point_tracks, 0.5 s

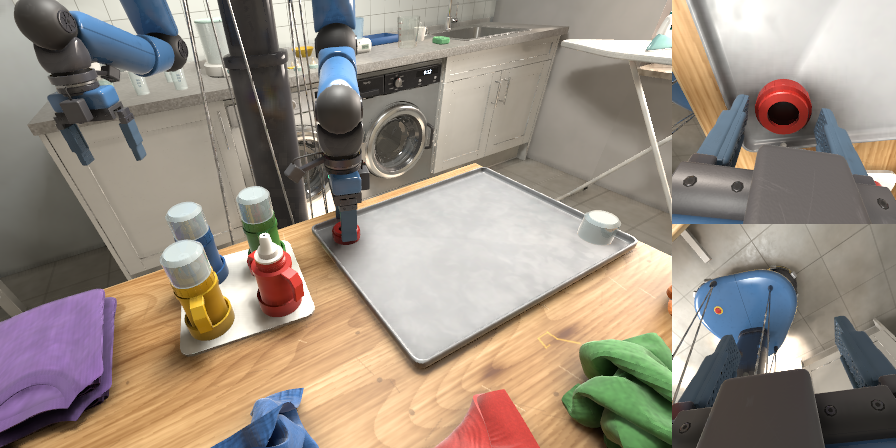R -440 -136 653, 7 81 59, -100 10 -1, 94. L 19 -1 658, 7 81 58, 14 57 -81, 66. Base. Camera 423, -7 -81 -58
0: (80.0, 90.4, 0.583)
1: (140.7, 151.2, 0.654)
2: (82.6, 156.5, 0.653)
10: (341.5, 167.5, 0.588)
11: (348.7, 235.4, 0.623)
12: (341.3, 210.5, 0.692)
base: (0.000, 0.000, 0.000)

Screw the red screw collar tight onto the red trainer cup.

0: (80.1, 90.3, 0.584)
1: (140.7, 151.1, 0.654)
2: (82.7, 156.4, 0.653)
10: (341.4, 168.7, 0.589)
11: (346.5, 229.3, 0.643)
12: (343.1, 217.5, 0.676)
